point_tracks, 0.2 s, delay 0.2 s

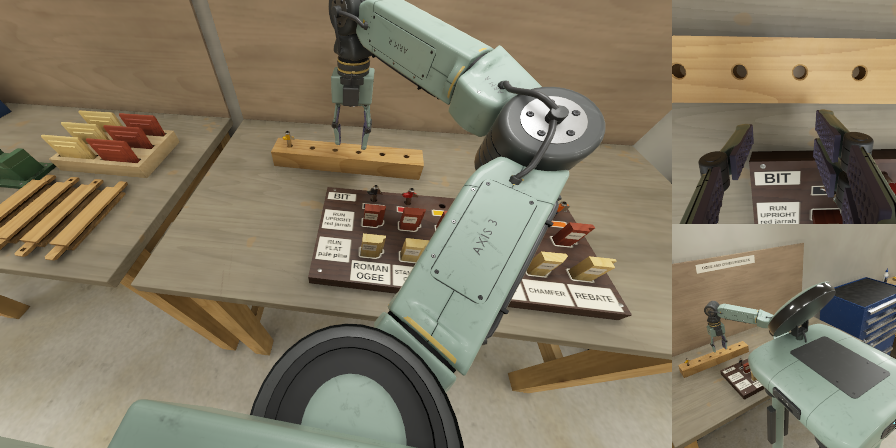R 38 -212 614, 2 63 78, 99 10 -10, 53. Base. Head 9 52. Camera 472, 0 -62 -78
0: (351.8, 85.2, 0.521)
1: (335.7, 135.8, 0.618)
2: (365.1, 137.6, 0.611)
base: (0.000, 0.000, 0.000)
head: (0.150, 0.900)

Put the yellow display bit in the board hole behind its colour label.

0: (299.6, 75.7, 0.551)
1: (291.5, 125.1, 0.648)
2: (319.0, 127.0, 0.641)
